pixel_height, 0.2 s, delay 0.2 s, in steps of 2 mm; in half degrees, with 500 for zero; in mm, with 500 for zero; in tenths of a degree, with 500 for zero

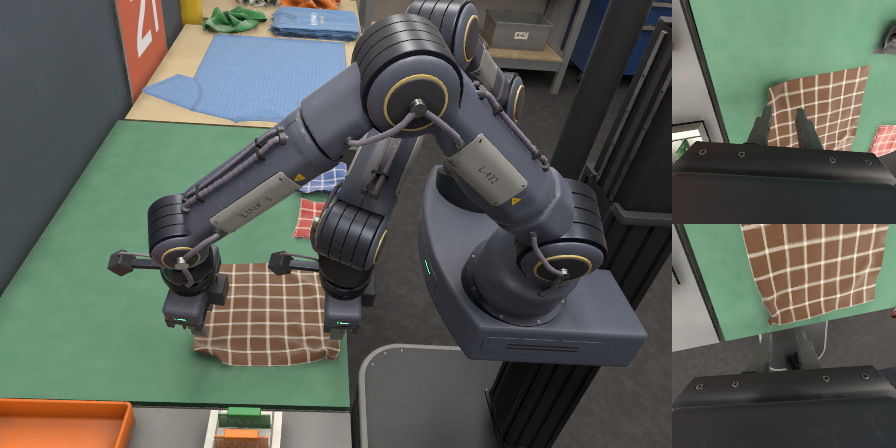R 48 613 547, 0 97 26, -1 -26 97, 30. L -157 615 544, -1 96 27, 10 -27 96, 30. Base. Camera 1443, 5 61 79, 100 -7 0

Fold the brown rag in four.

R335292421486500499500 L203289421485495499500 B500500500
